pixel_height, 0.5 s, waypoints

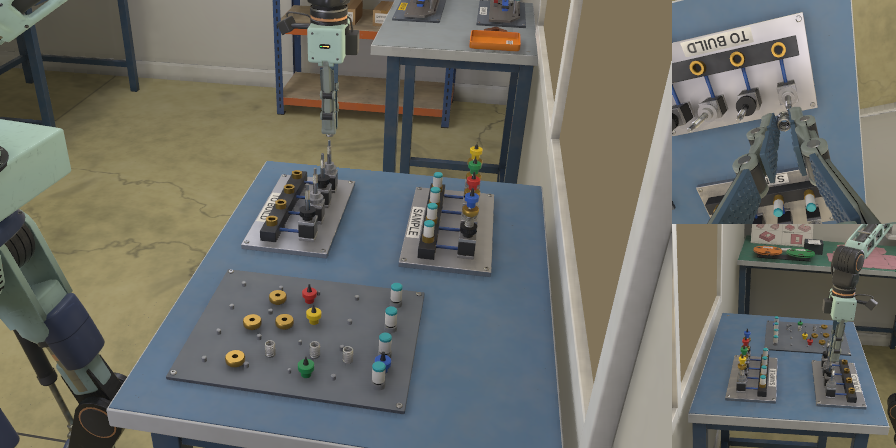R -10 530 1263, 1 100 0, 14 0 99, 14. Base. Camera 673, 0 51 86, 100 0 0

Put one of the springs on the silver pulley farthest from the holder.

R328120139501506500496 B500500500
